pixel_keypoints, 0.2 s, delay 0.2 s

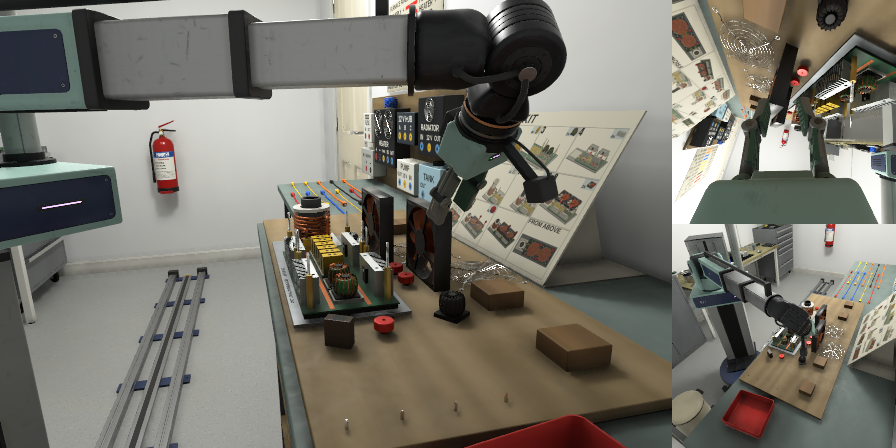R 154 -26 605, -9 62 78, -83 38 -40, 37. Base. Camera 276, -3 -97 -24

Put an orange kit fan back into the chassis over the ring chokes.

R655391490637477494599482513 B500500500
